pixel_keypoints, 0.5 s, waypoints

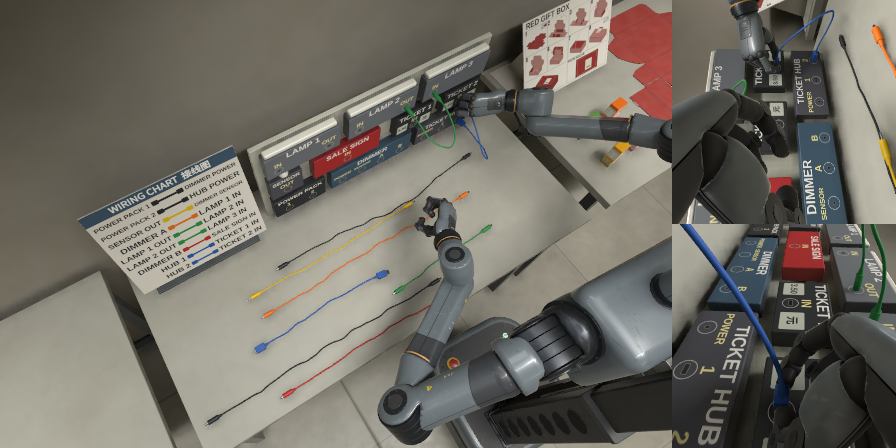R 381 -364 1422, -49 -35 80, -87 30 -40, 5, tips 16 30 108, 25 58 109, 6 45 63, -14 43 56. L 233 -31 1246, -57 -23 79, -54 82 -15, 14, tips 18 -25 107, 26 -68 109, 6 -44 75, -13 -40 66. Base. Camera 1279, 0 -43 -90

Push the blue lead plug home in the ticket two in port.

R653330501627318502618321499t501492500i501510500m500499503r500499503 L620497500582491500590471501t500500500i500499500m500500500r500500500 B500500500
